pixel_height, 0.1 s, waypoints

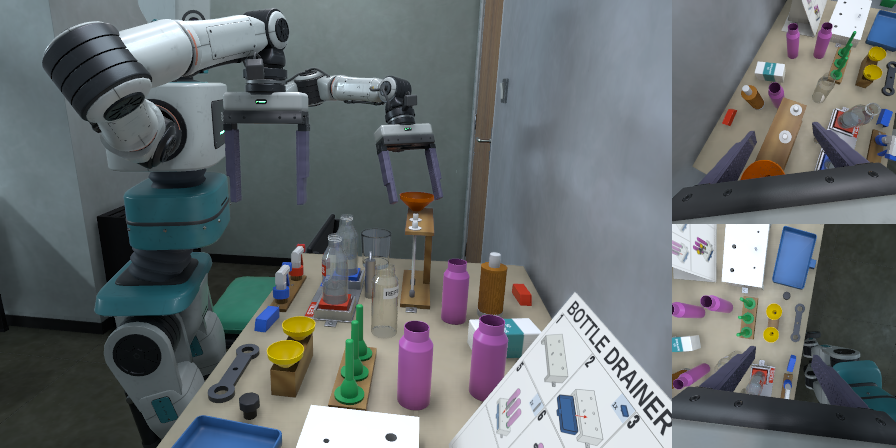R -114 179 776, -1 100 -7, -98 0 18, 103. L 180 246 1051, 16 88 -44, -94 0 -34, 103. Base. Camera 483, 0 28 96, 100 1 0

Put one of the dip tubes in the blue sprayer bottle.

R268195303 L415198231500500500460 B500500499
